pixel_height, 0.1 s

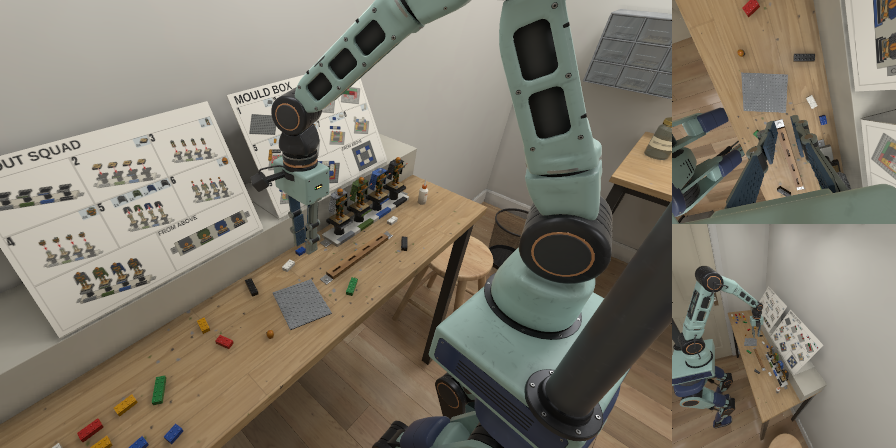R -60 503 595, 1 100 -1, -70 1 71, 27. Base. Camera 635, 1 61 79, 100 -1 0

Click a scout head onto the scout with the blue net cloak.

R297254118499464501500 B500500500
